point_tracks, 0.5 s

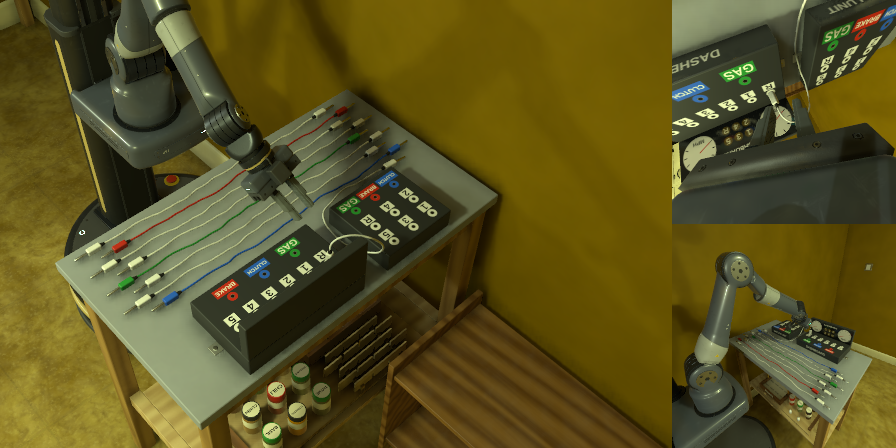R -68 -31 1620, 60 70 38, 61 -71 35, 27. Base. Camera 2144, 2 -66 -75
0: (261.6, 162.8, 1.575)
1: (292.9, 215.7, 1.612)
2: (307.7, 199.0, 1.629)
base: (0.000, 0.000, 0.000)

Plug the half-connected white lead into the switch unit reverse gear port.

0: (281.2, 141.1, 1.591)
1: (306.7, 189.5, 1.657)
2: (325.3, 175.9, 1.652)
